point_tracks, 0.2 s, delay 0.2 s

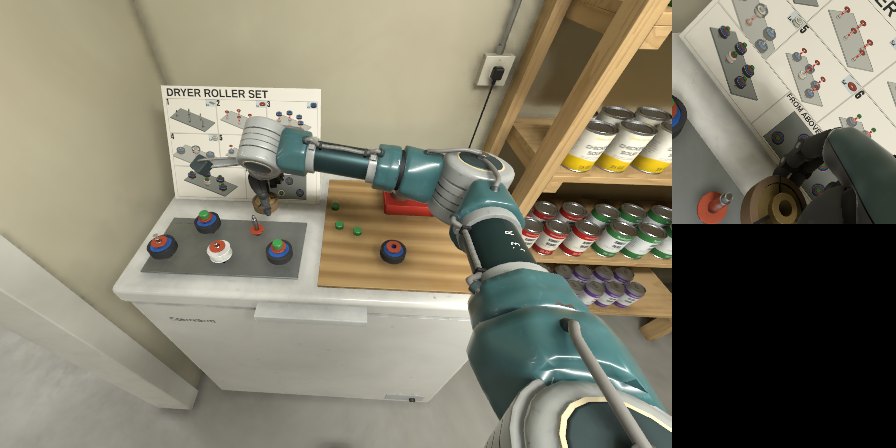R -164 -57 660, -1 69 72, -31 -69 65, 52, tips 15 10 124, 24 77 126, 6 77 125, -9 40 61, -21 39 55. Base. Head -26 46. Camera 553, 0 -69 -72
0: (253.4, 153.4, 0.573)
1: (266.3, 208.7, 0.636)
2: (261.6, 188.9, 0.683)
3: (0.015, 0.010, 0.124)
4: (0.024, 0.077, 0.126)
5: (0.006, 0.077, 0.125)
6: (-0.009, 0.040, 0.061)
7: (-0.021, 0.039, 0.055)
base: (0.000, 0.000, 0.000)
head: (-0.461, 0.801)

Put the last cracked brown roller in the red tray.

0: (305.8, 145.1, 0.590)
1: (312.4, 197.8, 0.658)
2: (306.3, 183.1, 0.695)
3: (0.015, 0.029, 0.122)
4: (0.023, 0.067, 0.124)
5: (0.006, 0.068, 0.123)
6: (-0.009, 0.041, 0.057)
7: (-0.021, 0.040, 0.052)
